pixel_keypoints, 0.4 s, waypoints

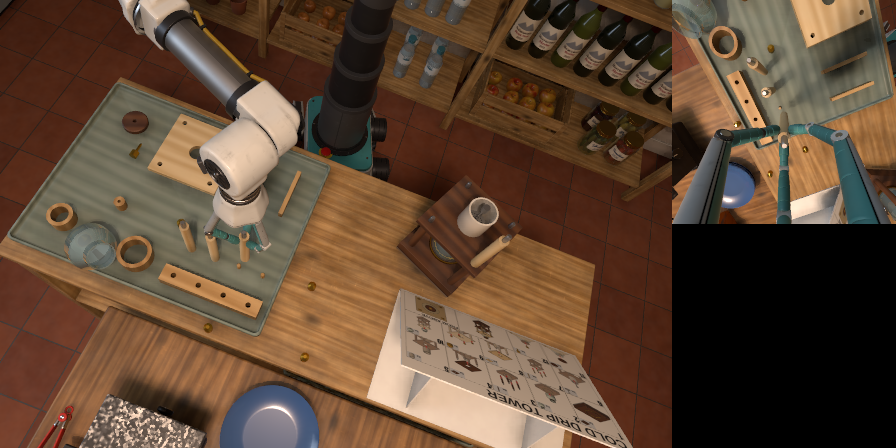R -169 26 899, -14 38 91, 95 -21 24, 14, tips 0 -13 200, 12 7 200, -12 7 200. Base. Camera 1037, 15 -38 -91

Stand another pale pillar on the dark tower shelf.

R499443471484489477495486473t500506498i493496497m507496497 B500500500
